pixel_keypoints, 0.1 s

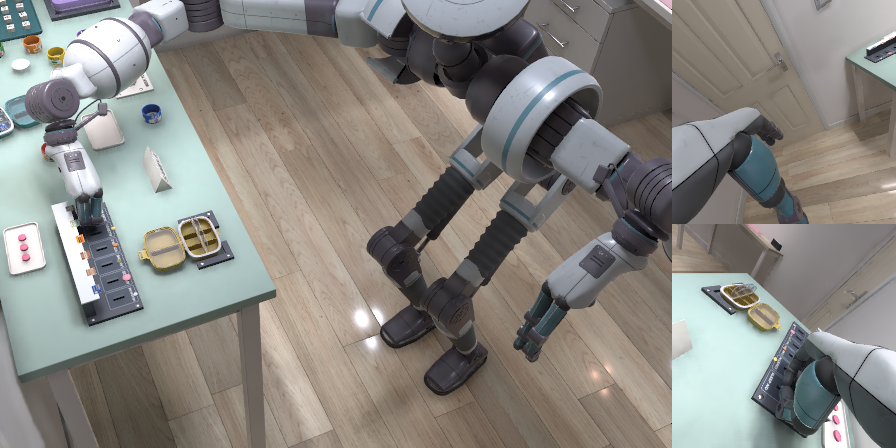R -519 -12 1664, -12 74 66, 48 63 -62, 0, tips 24 47 133, 27 68 135, 8 54 92. L 337 147 1203, -4 67 74, 79 -44 44, 119, tips 21 14 152, 30 -130 154, 6 -130 154. Base. Camera 2066, 4 -67 -74

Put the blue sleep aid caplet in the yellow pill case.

Rt500501500i500500499m500500498 L741569500 B500500500
